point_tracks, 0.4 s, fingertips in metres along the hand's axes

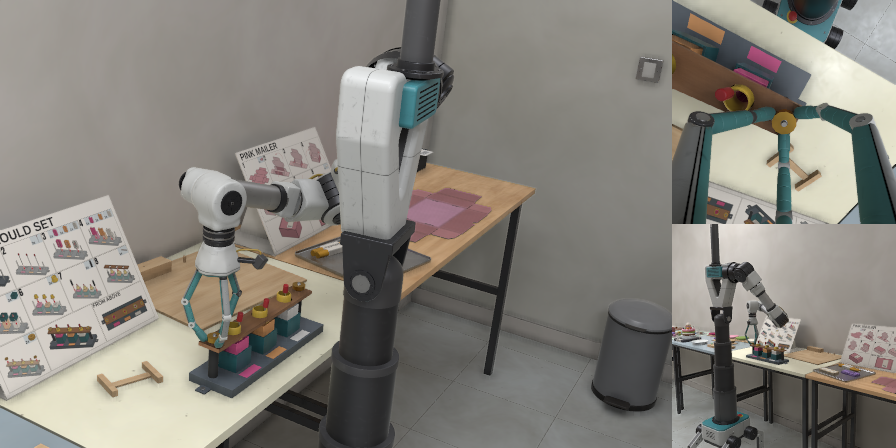R -237 221 1626, -8 93 36, -55 26 -80, 26, tips 0 -18 199, 17 11 199, -17 10 199. Base. Camera 1705, 9 -93 -35
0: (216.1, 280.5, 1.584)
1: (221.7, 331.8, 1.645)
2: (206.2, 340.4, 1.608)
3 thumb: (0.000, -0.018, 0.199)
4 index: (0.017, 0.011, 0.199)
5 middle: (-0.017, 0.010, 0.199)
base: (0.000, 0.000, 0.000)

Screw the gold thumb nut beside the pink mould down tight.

0: (216.3, 280.0, 1.583)
1: (215.6, 329.2, 1.650)
2: (212.6, 342.3, 1.601)
3 thumb: (0.000, -0.023, 0.199)
4 index: (0.019, 0.012, 0.199)
5 middle: (-0.020, 0.011, 0.199)
